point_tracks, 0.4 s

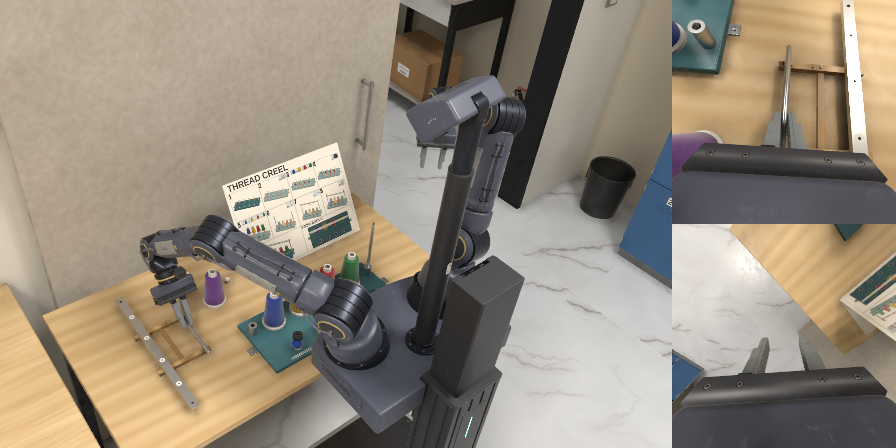R 291 -184 2047, -6 76 64, -100 -6 -2, 43. L -409 267 1834, 32 93 15, -79 35 -50, 9. Base. Camera 1436, 7 -76 -64
0: (436.4, 129.2, 1.970)
1: (440.4, 163.4, 2.047)
2: (420.0, 162.1, 2.046)
10: (169.6, 280.2, 1.815)
11: (180.5, 323.0, 1.827)
12: (190.0, 318.5, 1.841)
base: (0.000, 0.000, 0.000)

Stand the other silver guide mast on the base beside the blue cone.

0: (436.6, 129.2, 1.969)
1: (440.6, 163.4, 2.047)
2: (420.2, 162.1, 2.046)
10: (171.8, 264.1, 1.779)
11: (179.0, 306.8, 1.806)
12: (186.2, 304.3, 1.815)
